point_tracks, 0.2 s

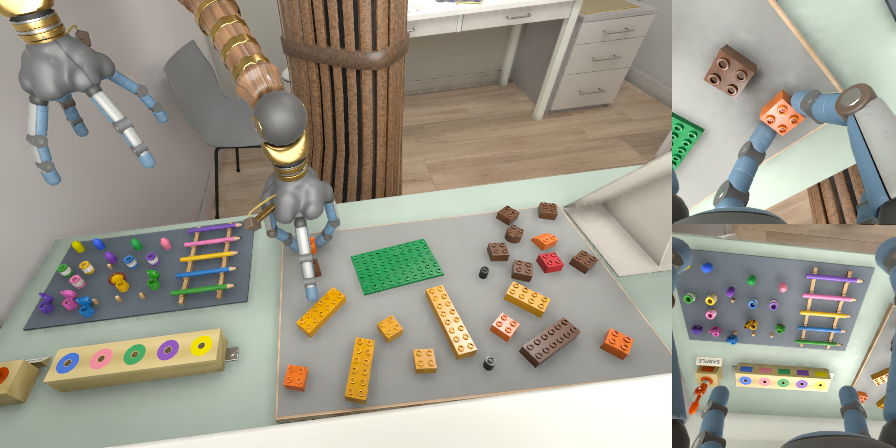R -410 -148 657, 9 70 71, 82 35 -45, 195, tips 0 -110 179, 109 0 179, 0 109 179, -109 0 179. L -61 36 755, 9 70 71, -99 16 -4, 29, tips 0 23 180, 146 0 157, 0 -25 180, -146 0 157. Base. Camera 595, -9 -70 -71
0: (69.7, 76.5, 0.572)
1: (79.8, 127.9, 0.705)
2: (144.6, 157.5, 0.608)
3: (0.000, -0.110, 0.179)
4: (0.109, 0.000, 0.179)
5: (0.000, 0.109, 0.179)
6: (-0.109, 0.000, 0.179)
10: (296.3, 196.9, 0.670)
11: (294.1, 242.1, 0.754)
12: (317.2, 238.3, 0.756)
13: (0.000, 0.023, 0.180)
14: (0.146, 0.000, 0.157)
15: (0.000, -0.025, 0.180)
16: (-0.146, 0.000, 0.157)
base: (0.000, 0.000, 0.000)

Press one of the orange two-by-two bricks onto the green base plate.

0: (69.7, 76.4, 0.572)
1: (79.8, 127.9, 0.705)
2: (144.6, 157.5, 0.609)
10: (298.4, 190.1, 0.656)
11: (300.0, 236.3, 0.740)
12: (315.5, 233.6, 0.741)
13: (0.000, 0.013, 0.174)
14: (0.142, 0.000, 0.160)
15: (0.000, -0.009, 0.171)
16: (-0.142, 0.000, 0.160)
